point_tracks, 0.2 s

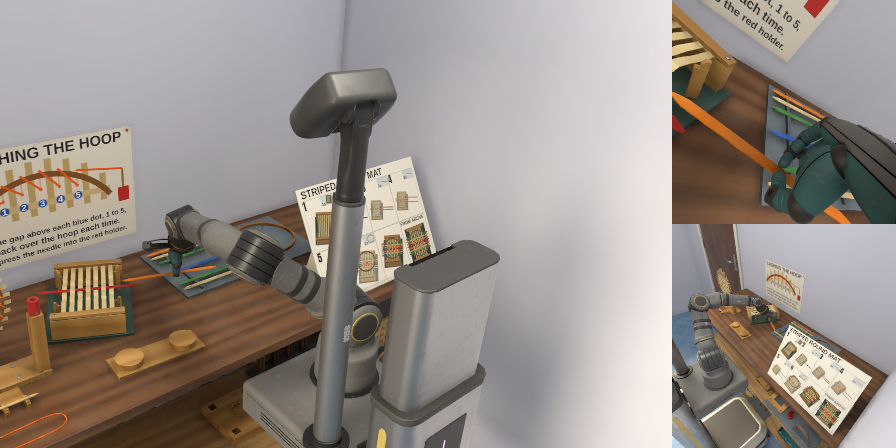R -387 120 1700, -11 90 42, -21 -43 88, 0, tips 14 29 90, 16 47 91, 5 34 54. Base. Camera 990, 8 -88 -46
0: (175.5, 228.0, 1.650)
1: (174.8, 274.7, 1.691)
2: (174.7, 270.6, 1.709)
3: (0.014, 0.029, 0.090)
4: (0.016, 0.047, 0.091)
5: (0.005, 0.034, 0.054)
base: (0.000, 0.000, 0.000)

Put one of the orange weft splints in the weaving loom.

0: (177.5, 231.5, 1.659)
1: (172.6, 278.4, 1.695)
2: (172.5, 274.4, 1.713)
3: (0.015, 0.033, 0.088)
4: (0.016, 0.044, 0.089)
